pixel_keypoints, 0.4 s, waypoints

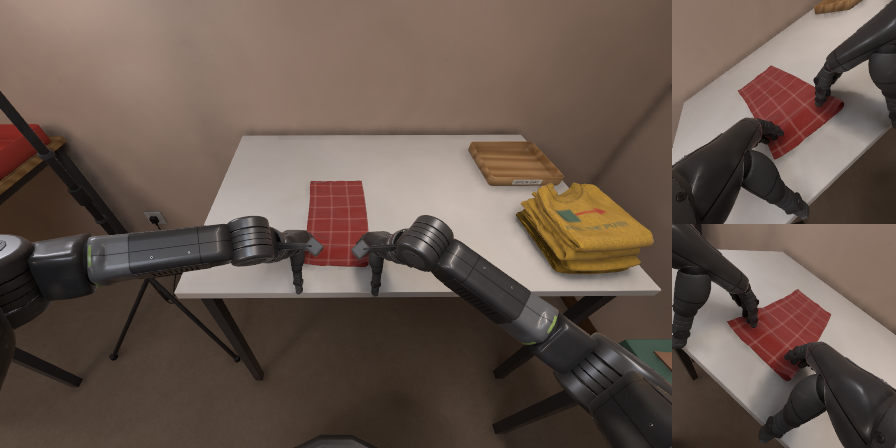R 70 105 661, -17 74 65, -25 -68 69, 96, tips 15 -13 123, 21 106 124, 4 107 125, -12 106 121, -28 104 102. L -67 101 664, 18 73 66, -23 68 -70, 96, tips 15 12 123, 21 -105 124, 4 -107 126, -13 -107 122, -28 -103 103. Base. Head 0 42. Camera 1347, 0 -69 -72

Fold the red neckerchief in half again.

R544518490539604493522543492t500500500i500500500m500499500r500500500l500500500 L455516489462602492477542492t500500500i500500500m499501500r500500500l500498499 B500500500 E499500
